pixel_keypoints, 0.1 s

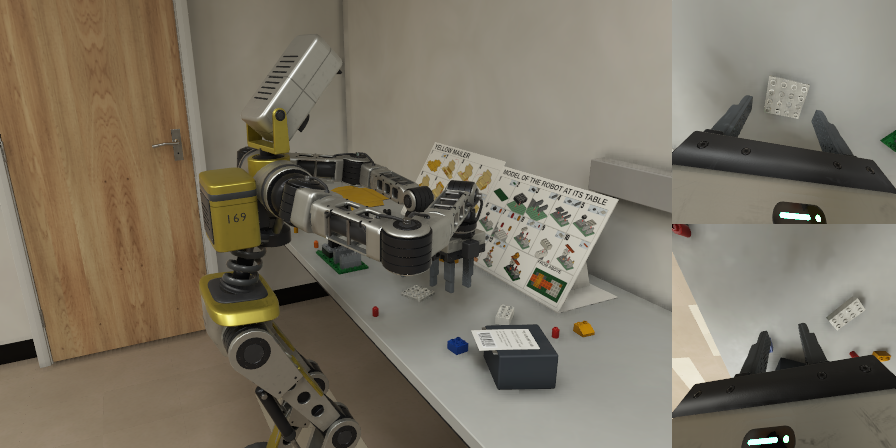R 277 136 1244, 4 95 31, 86 -19 47, 40. L 215 136 1433, 4 95 31, -70 -19 68, 84. Base. Camera 644, -4 -95 -32

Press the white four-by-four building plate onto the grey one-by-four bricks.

R622513500 L580527507564583507596598508 B500500500
